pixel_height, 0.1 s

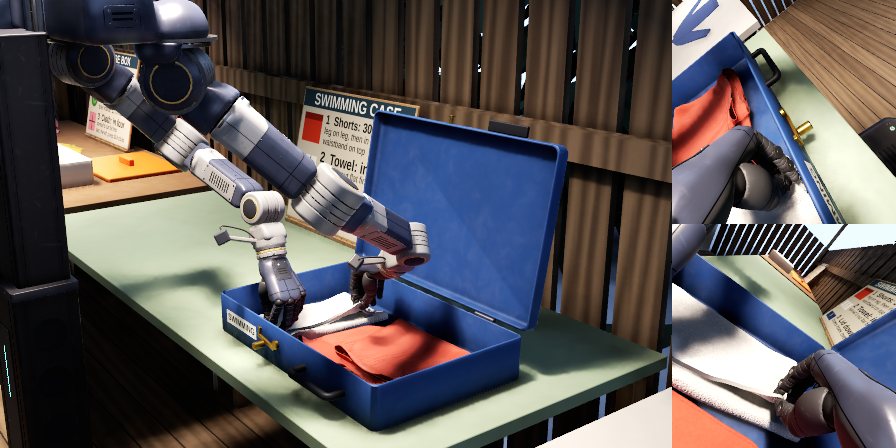R 48 666 1677, -12 97 21, -45 -24 86, 0, tips 16 47 121, 22 59 126, 4 51 122, -13 51 122, -28 52 109. L -136 670 1570, -19 97 14, -57 -23 79, 0, tips 15 -50 121, 25 -49 124, 4 -51 124, -12 -47 122, -28 -49 109. Base. Camera 716, 0 28 96, 100 1 0

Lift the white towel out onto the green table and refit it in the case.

R362304049499500499500t501500499i499495497m500509502r500509501l499509501 L270327046498500498500t502503500i496498499m500494500r499489501l499490501 B500500500
